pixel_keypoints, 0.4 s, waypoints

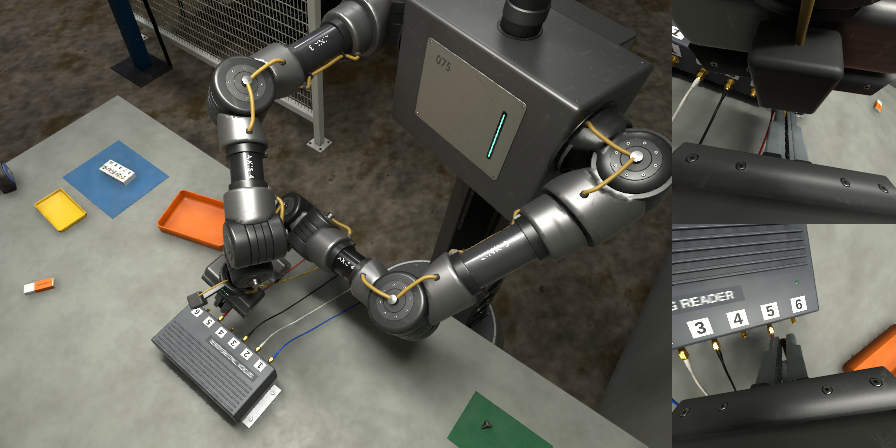R -229 162 944, -40 49 78, -73 -68 5, 8. L -211 141 957, -64 77 5, -76 -64 15, 2. Base. Camera 1786, 0 -59 -81

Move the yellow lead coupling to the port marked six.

R390581528382620526375610525 L424534524386595524390602525 B500500500
